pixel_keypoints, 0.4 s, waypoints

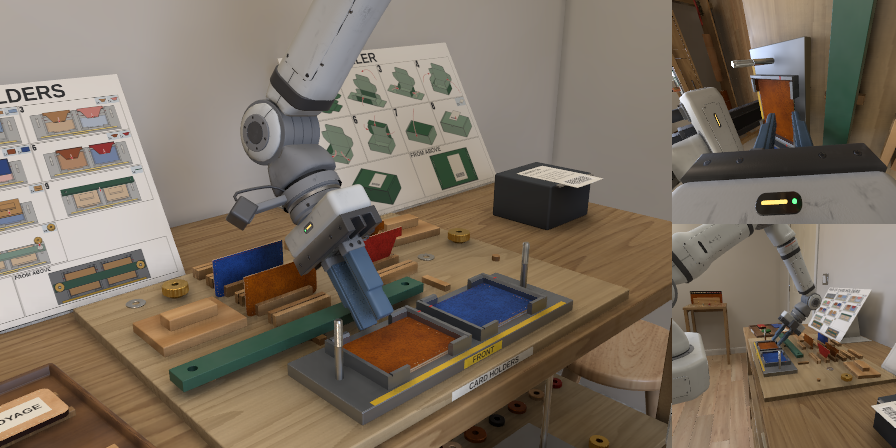R 37 90 695, 44 86 -24, -47 45 76, 22. Base. Camera 1191, -2 -94 -33

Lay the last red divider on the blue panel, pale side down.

R481476505541613505520634505 B500500500
